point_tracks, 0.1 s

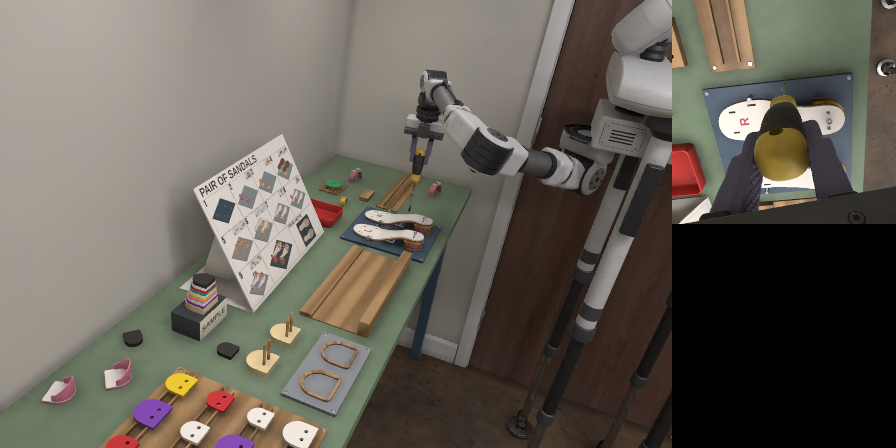R 244 -191 1601, -11 88 46, 96 22 -19, 31. Base. Camera 761, 11 -88 -47
0: (426.0, 118.1, 1.545)
1: (409.6, 156.0, 1.606)
2: (426.7, 159.5, 1.596)
base: (0.000, 0.000, 0.000)

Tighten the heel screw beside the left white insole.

0: (428.3, 110.0, 1.522)
1: (413.0, 149.3, 1.579)
2: (427.3, 151.4, 1.578)
